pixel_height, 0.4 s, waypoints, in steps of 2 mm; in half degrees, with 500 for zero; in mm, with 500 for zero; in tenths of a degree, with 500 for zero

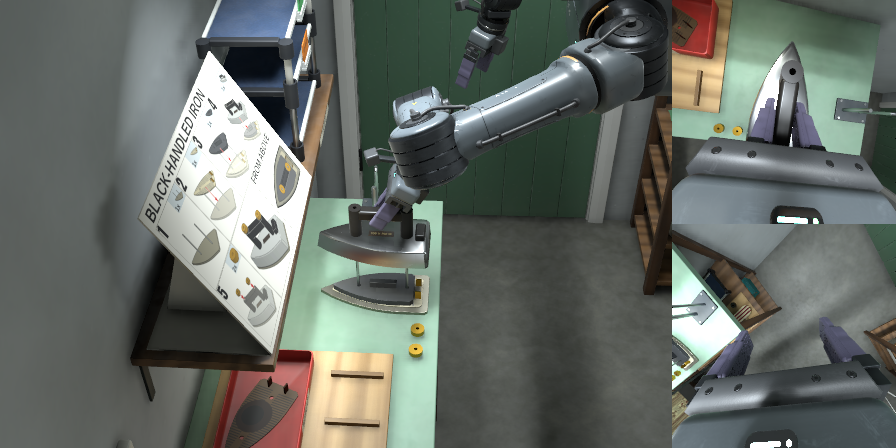R 247 1157 1823, -27 96 3, 55 13 83, 94. L 14 1167 1345, -50 87 7, 13 0 99, 27. Base. Camera 2178, -4 66 75, 100 6 0

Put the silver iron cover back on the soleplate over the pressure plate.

R472072511500500500500 L378223498500500500473
